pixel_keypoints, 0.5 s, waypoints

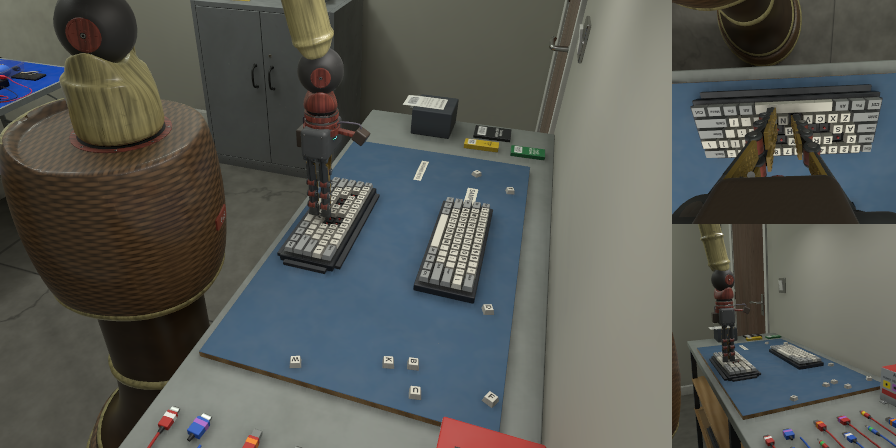R -26 -43 1106, 0 82 57, 34 -54 77, 22. Base. Camera 657, 0 -82 -57

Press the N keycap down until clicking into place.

R485386498485469505488462490
